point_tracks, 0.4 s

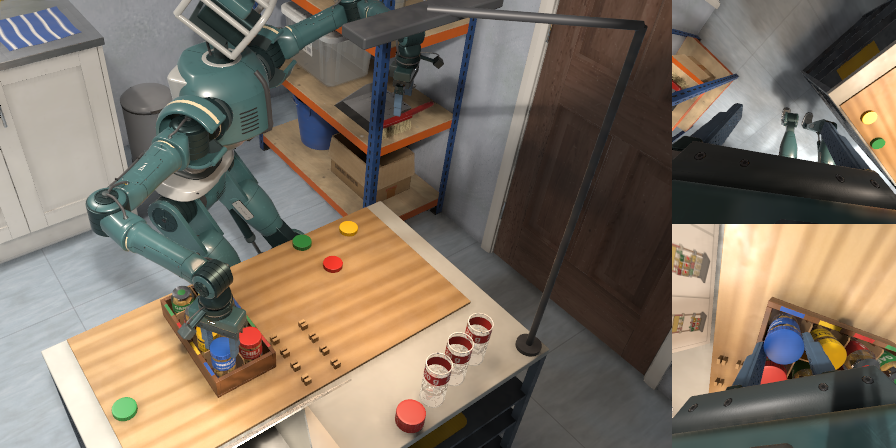R -244 262 1454, -3 75 67, -93 -27 26, 51. L 194 -355 1965, -4 74 67, -33 62 -71, 110. Base. Camera 1292, 4 -74 -67
0: (215.9, 308.5, 1.374)
1: (235.5, 351.0, 1.444)
2: (206.3, 340.5, 1.463)
10: (406.5, 62.7, 1.885)
11: (396.0, 111.5, 1.919)
12: (407.9, 89.3, 2.011)
base: (0.000, 0.000, 0.000)

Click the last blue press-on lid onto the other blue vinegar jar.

0: (216.3, 312.0, 1.381)
1: (238.0, 355.0, 1.450)
2: (204.4, 342.9, 1.472)
10: (406.5, 62.7, 1.885)
11: (396.0, 111.5, 1.919)
12: (407.8, 89.4, 2.011)
